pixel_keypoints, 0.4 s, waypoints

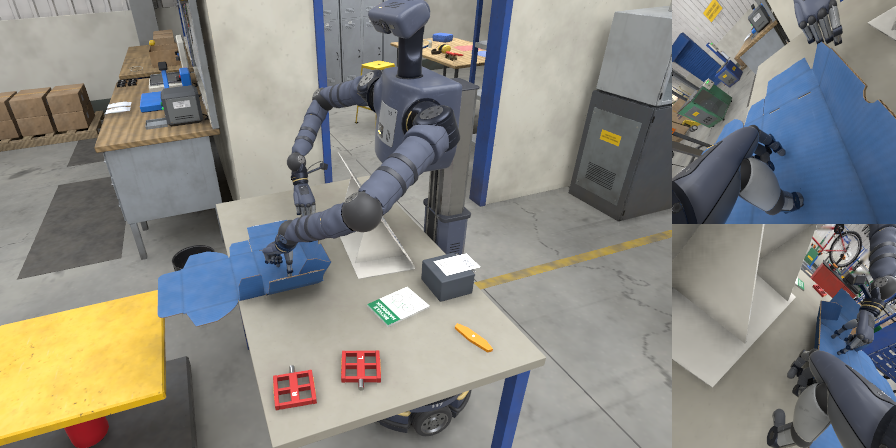R -97 -19 1750, 5 86 51, 27 48 -83, 29, tips 16 16 107, 16 78 107, 6 43 75, -10 40 66, -22 39 60. L -171 145 1493, 4 86 51, 59 40 -70, 38, tips 15 -10 126, 15 -83 127, 6 -43 70, -10 -41 63, -21 -39 57. Base. Camera 1720, -5 -86 -51

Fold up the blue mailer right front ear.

R458448487460486488462495488t500500501i500500500m500500500r501500500l501500500 L444525504453578501443564506t500505500i501494500m500500495r500500496l500499497 B500500500
